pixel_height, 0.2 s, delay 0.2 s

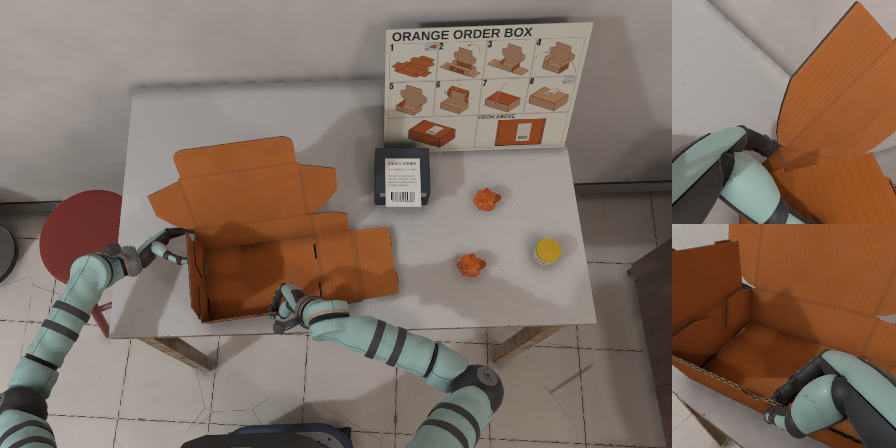R -160 1272 272, -55 80 -24, -14 20 97, 0, tips 13 31 104, 17 40 105, 7 43 104. L -329 1238 402, 99 1 -14, -12 -46 -88, 81, tips 15 5 103, 17 -90 104, 3 -91 105. Base. Camera 1326, -2 94 34, 100 3 0

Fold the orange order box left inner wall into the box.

R274309048485499497501t505533483i498481489m497490495 L198250094493475513500t499500500i500502501m500501500 B500500500
